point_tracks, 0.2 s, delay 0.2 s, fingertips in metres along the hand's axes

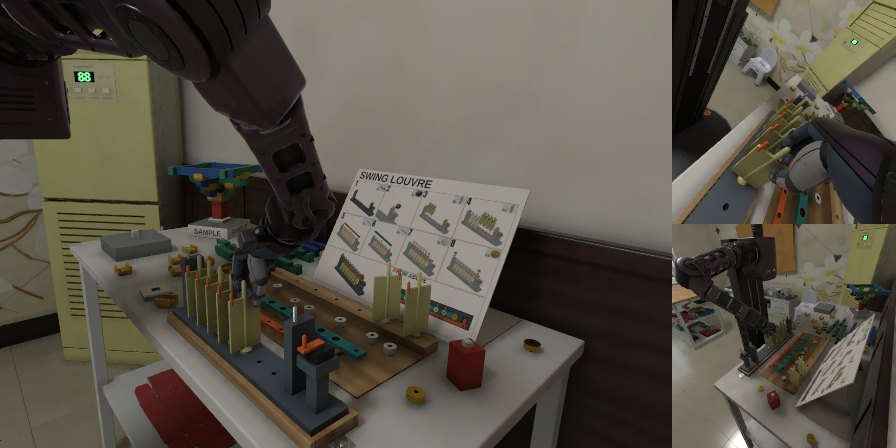R -128 110 611, -9 95 29, -67 -27 69, 12, tips 12 27 104, 20 51 105, 5 52 105, -8 35 49, -18 33 45. Base. Camera 1143, 2 -97 -23
0: (252.5, 219.7, 0.576)
1: (255.7, 300.0, 0.600)
2: (244.6, 291.7, 0.622)
3 thumb: (0.012, 0.027, 0.104)
4 index: (0.020, 0.051, 0.105)
5 middle: (0.005, 0.052, 0.105)
6 ring: (-0.008, 0.035, 0.049)
7 little: (-0.018, 0.033, 0.045)
base: (0.000, 0.000, 0.000)

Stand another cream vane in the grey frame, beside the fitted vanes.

0: (252.4, 217.9, 0.576)
1: (255.8, 298.4, 0.599)
2: (244.1, 289.8, 0.622)
3 thumb: (0.013, 0.026, 0.104)
5 middle: (0.006, 0.052, 0.105)
6 ring: (-0.008, 0.034, 0.054)
7 little: (-0.018, 0.033, 0.047)
